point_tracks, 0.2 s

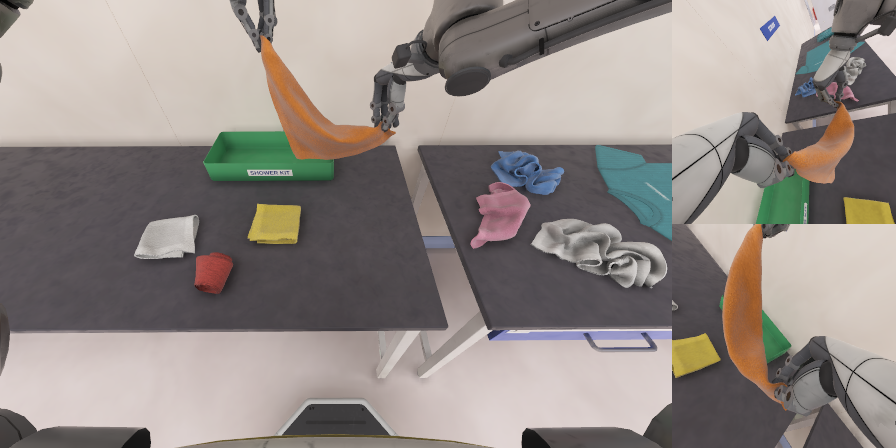R 105 -210 535, 0 65 76, -42 -69 59, 0, tips 19 49 132, 28 63 137, 5 57 135, -12 52 132. L -145 -347 483, 0 66 75, -85 40 -35, 0, tips 18 -48 134, 27 -58 137, 6 -48 131, -11 -51 131. Base. Head 0 49. Camera 604, 0 -66 -75
0: (395.0, 59.5, 0.444)
1: (387.0, 126.3, 0.529)
2: (382.0, 122.0, 0.541)
3: (0.019, 0.049, 0.132)
4: (0.028, 0.063, 0.137)
5: (0.005, 0.057, 0.135)
6: (-0.012, 0.052, 0.132)
10: (241.8, -50.4, 0.393)
11: (254.4, 42.7, 0.479)
12: (264.3, 41.2, 0.486)
13: (0.018, -0.048, 0.134)
14: (0.027, -0.058, 0.137)
15: (0.006, -0.048, 0.131)
16: (-0.011, -0.051, 0.131)
base: (0.000, 0.000, 0.000)
head: (0.001, 0.850)

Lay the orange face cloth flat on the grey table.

0: (387.9, 70.8, 0.449)
1: (381.3, 135.4, 0.533)
2: (376.6, 131.0, 0.545)
3: (0.023, 0.082, 0.112)
4: (0.020, 0.034, 0.123)
5: (0.005, 0.045, 0.129)
10: (242.8, -51.4, 0.391)
11: (254.9, 42.1, 0.478)
12: (265.4, 41.0, 0.483)
13: (0.024, -0.088, 0.110)
14: (0.019, -0.031, 0.123)
15: (0.005, -0.043, 0.128)
16: (-0.011, -0.052, 0.131)
